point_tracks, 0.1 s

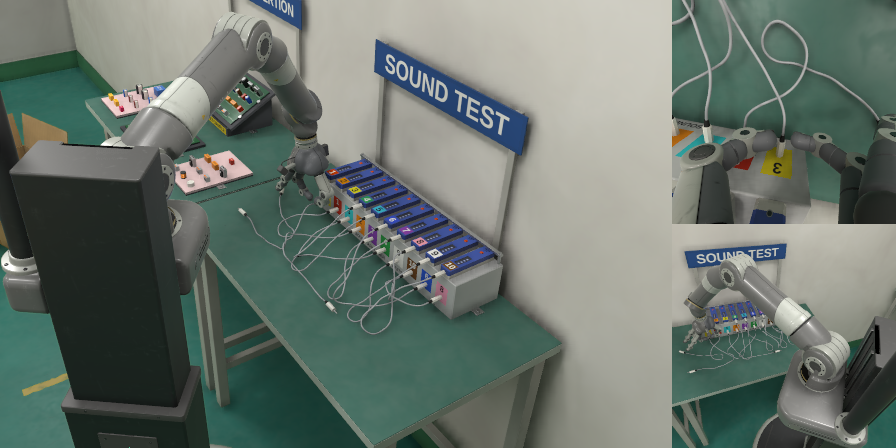R -61 -64 1965, 9 83 54, -64 -37 68, 16, tips 0 -21 158, 30 122 159, 0 18 160, -30 123 159. Base. Camera 1912, 1 -82 -57
0: (308.1, 161.8, 1.900)
1: (317.0, 202.2, 1.953)
2: (308.9, 197.7, 1.978)
3: (0.000, -0.021, 0.158)
4: (0.030, 0.122, 0.159)
5: (0.000, 0.018, 0.160)
6: (-0.030, 0.123, 0.159)
base: (0.000, 0.000, 0.000)

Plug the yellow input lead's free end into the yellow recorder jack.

0: (303.0, 157.1, 1.869)
1: (311.6, 198.6, 1.921)
2: (303.9, 193.7, 1.947)
4: (0.030, 0.125, 0.157)
5: (0.000, 0.019, 0.160)
6: (-0.030, 0.125, 0.157)
